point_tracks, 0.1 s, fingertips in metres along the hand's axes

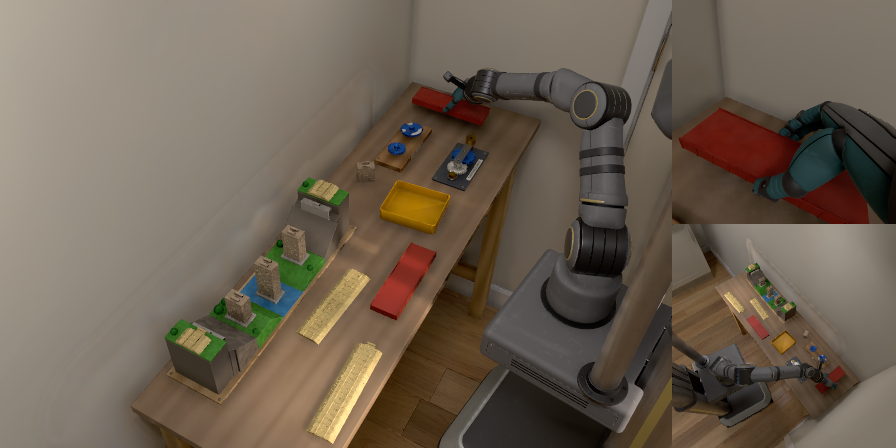R 295 -311 1774, -47 41 78, 48 -63 61, 53, tips 13 7 104, 18 72 105, 3 73 106. Base. Camera 1095, -2 -70 -71
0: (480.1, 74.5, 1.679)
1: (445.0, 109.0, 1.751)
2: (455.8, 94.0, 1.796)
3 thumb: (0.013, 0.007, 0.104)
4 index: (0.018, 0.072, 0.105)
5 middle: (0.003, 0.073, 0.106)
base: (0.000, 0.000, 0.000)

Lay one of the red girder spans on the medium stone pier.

0: (480.0, 70.7, 1.668)
1: (445.9, 104.7, 1.743)
2: (453.7, 92.5, 1.779)
3 thumb: (0.013, 0.020, 0.103)
4 index: (0.017, 0.065, 0.105)
5 middle: (0.003, 0.067, 0.105)
